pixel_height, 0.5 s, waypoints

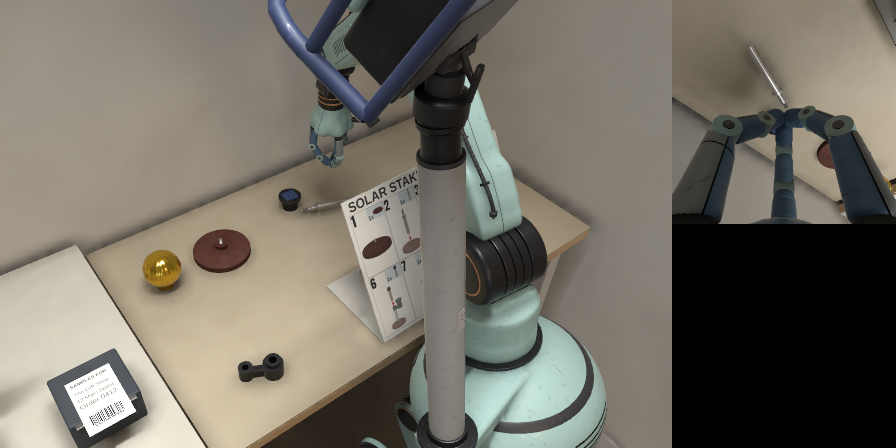R 3 853 1168, 0 100 0, -61 0 -79, 0, tips 0 -8 144, 7 4 144, -7 4 144. Base. Camera 1020, 1 67 74, 100 -2 0

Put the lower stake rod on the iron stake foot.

R330165145499534501545t500474502i522513503m477513503
